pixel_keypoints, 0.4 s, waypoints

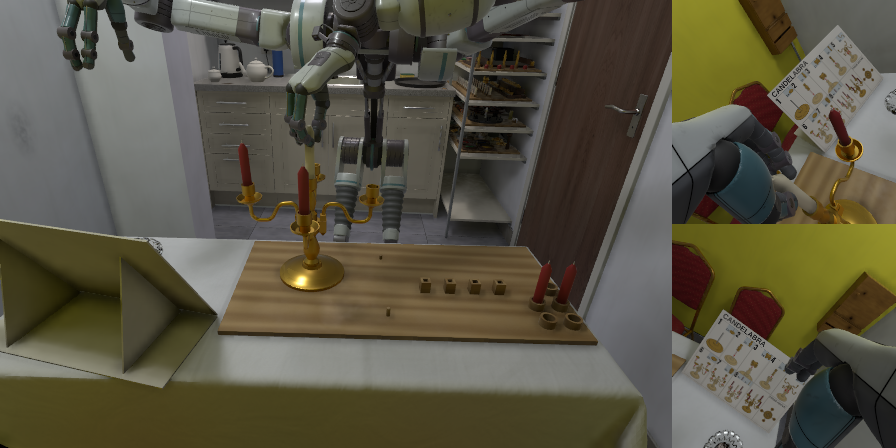R -470 -345 835, -1 89 46, -16 45 -88, 119, tips 21 -14 152, 30 130 154, 6 130 155. L -53 -181 826, -3 89 46, 61 -35 72, 13, tips 21 -41 152, 33 -75 155, 8 -74 154. Base. Camera 565, 1 -89 -46

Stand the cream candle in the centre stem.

Ri500500500m500500500 L473257488482348499465356479t500510500i500489500m500488500 B500500500
